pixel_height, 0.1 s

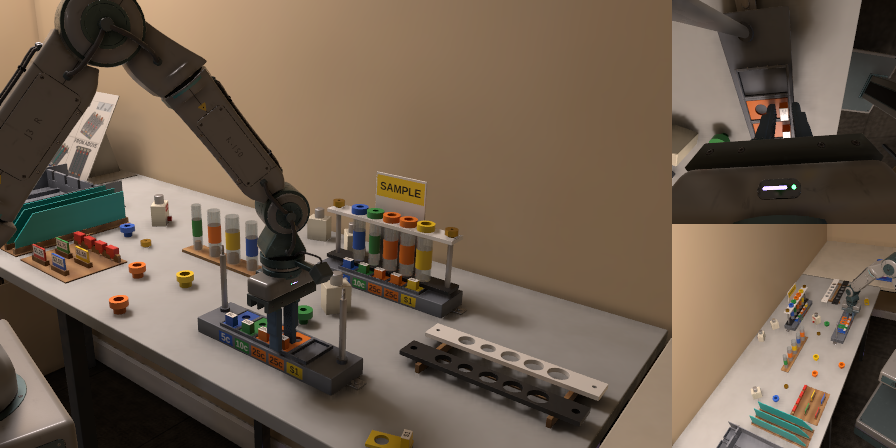R -77 531 938, 0 100 0, -63 0 -78, 22. Base. Camera 582, 1 33 94, 100 -2 0

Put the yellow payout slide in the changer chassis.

R283327071500497500500
